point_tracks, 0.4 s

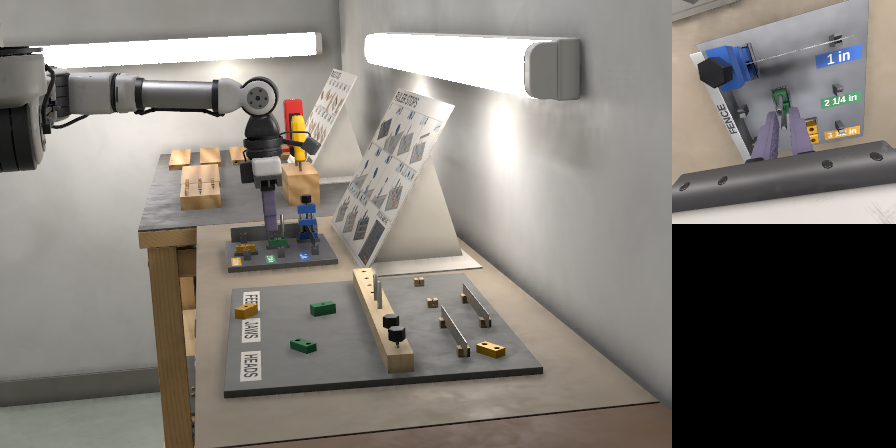R -115 -2 1700, 8 97 21, 13 20 -97, 15. Base. Camera 404, -5 -98 -21
0: (263.7, 154.9, 1.675)
1: (269.3, 220.1, 1.717)
2: (270.7, 224.0, 1.683)
base: (0.000, 0.000, 0.000)

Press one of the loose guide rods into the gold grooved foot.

0: (263.0, 143.7, 1.670)
1: (268.7, 209.3, 1.713)
2: (270.1, 213.0, 1.679)
